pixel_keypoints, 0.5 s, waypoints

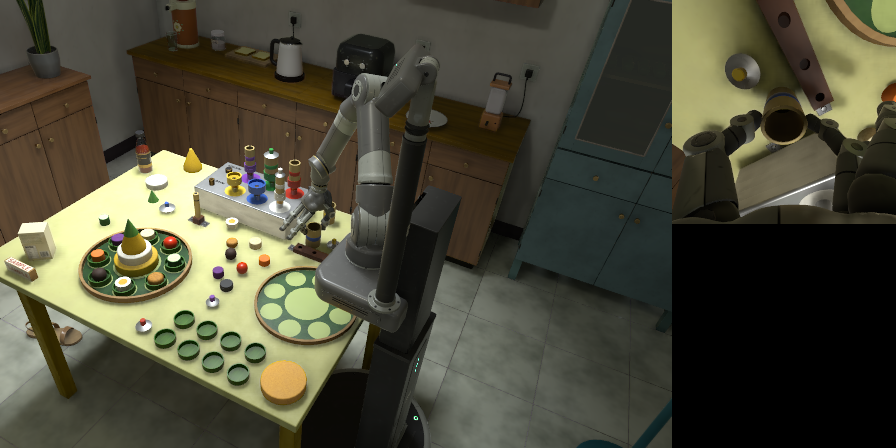R -85 14 1971, -13 81 57, -85 21 -48, 55, tips 0 -41 176, 30 120 161, 0 38 178, -30 120 161. Base. Camera 2133, 8 -79 -60

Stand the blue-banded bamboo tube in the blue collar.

R481442477485480477472485480t500510498i500485510m500487497r500485510 B500500499
